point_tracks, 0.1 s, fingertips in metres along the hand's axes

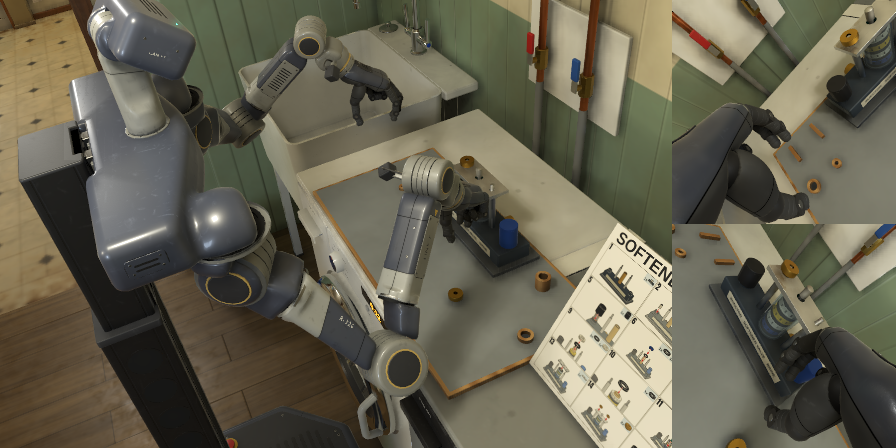R 233 8 1261, 15 75 65, 57 -60 56, 36, tips 15 21 124, 23 73 125, 6 72 125, -10 40 66, -22 39 60. L 91 -240 1472, 15 75 64, -98 19 0, 60, tips 15 -9 124, 24 -84 125, 7 -85 126, -10 -40 66, -21 -40 59. Base. Camera 1839, -15 -75 -64
0: (454.3, 177.2, 1.184)
1: (449.6, 235.9, 1.246)
2: (463.4, 218.2, 1.277)
3 thumb: (0.015, 0.021, 0.124)
4 index: (0.023, 0.073, 0.125)
5 middle: (0.006, 0.072, 0.125)
6 ring: (-0.010, 0.040, 0.066)
7 little: (-0.022, 0.039, 0.060)
10: (369.5, 67.2, 1.395)
11: (358.0, 119.3, 1.472)
12: (393.3, 112.4, 1.472)
13 thumb: (0.015, -0.009, 0.124)
14 index: (0.024, -0.084, 0.125)
15 middle: (0.007, -0.085, 0.126)
16 ring: (-0.010, -0.040, 0.066)
17 little: (-0.021, -0.040, 0.059)
base: (0.000, 0.000, 0.000)

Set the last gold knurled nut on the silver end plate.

0: (452.5, 205.0, 1.172)
1: (448.8, 263.7, 1.231)
2: (460.4, 244.7, 1.265)
3 thumb: (0.014, 0.021, 0.124)
4 index: (0.023, 0.072, 0.125)
7 little: (-0.021, 0.039, 0.060)
10: (369.5, 67.3, 1.395)
11: (358.0, 119.4, 1.472)
12: (393.3, 112.4, 1.472)
15 middle: (0.007, -0.084, 0.126)
16 ring: (-0.010, -0.041, 0.065)
17 little: (-0.022, -0.040, 0.059)
